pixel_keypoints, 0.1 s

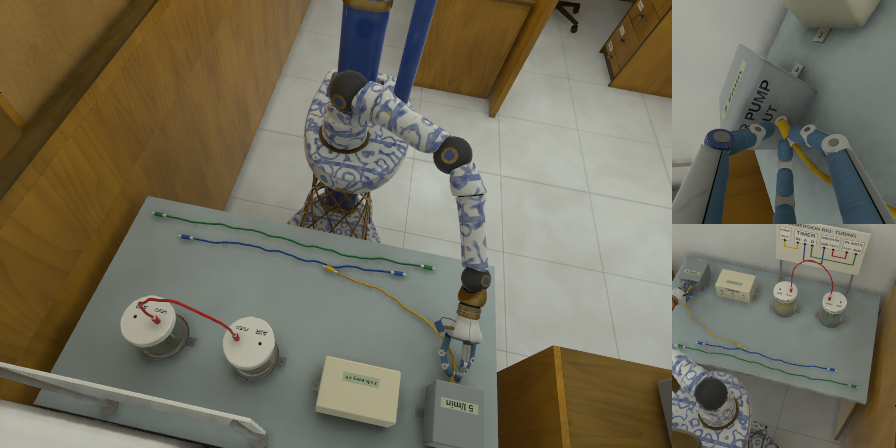R 310 387 1027, -22 97 -4, 4 5 100, 14, tips 0 -21 146, 10 9 147, -9 7 147. Base. Camera 1102, 7 -52 -85

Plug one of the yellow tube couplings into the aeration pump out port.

R626660492617730498615726485t500500500i490497496m511496495 B500500500
